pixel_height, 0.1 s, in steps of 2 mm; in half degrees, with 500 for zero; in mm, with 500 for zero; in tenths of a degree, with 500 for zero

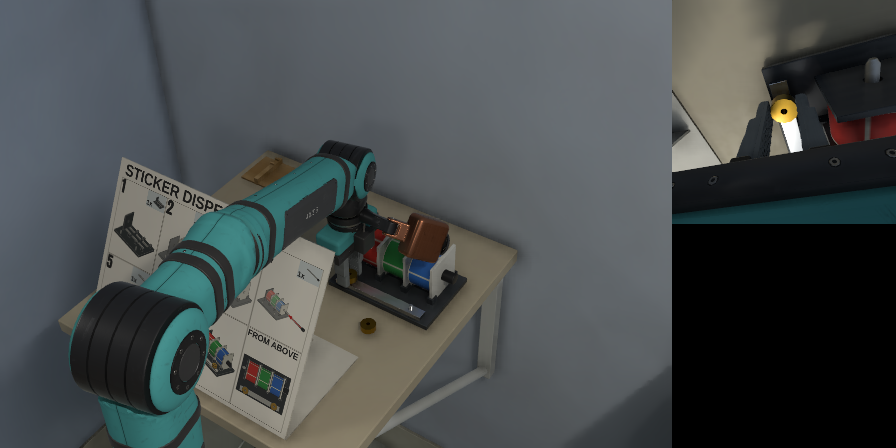R -34 1088 1124, 0 100 1, 60 0 80, 25. Base. Camera 1946, -3 65 75, 100 5 0

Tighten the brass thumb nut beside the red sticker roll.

R349272430499566501487 B500500500
